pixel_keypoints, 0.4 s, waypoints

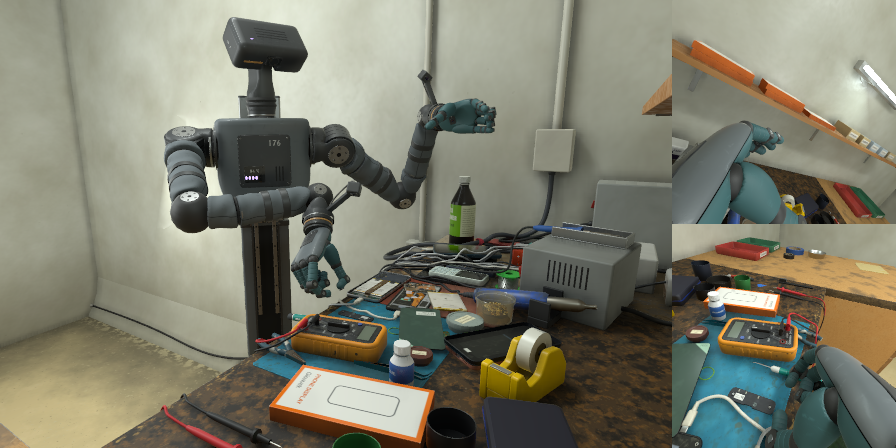R 0 133 811, 43 90 -8, -55 19 -82, 16, tips 17 25 107, 17 69 108, 7 44 74, -10 40 66, -21 39 60. L 250 -217 897, -39 43 -81, -86 13 48, 96, tips 15 12 123, 21 -106 124, 4 -106 125, -13 -107 122, -28 -104 102. Camera 342, -1 -98 -22

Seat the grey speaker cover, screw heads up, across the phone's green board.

R476525492509606495498618489t500500500i500500500m500500499r500500500l500500500 L628323500592352500648331500
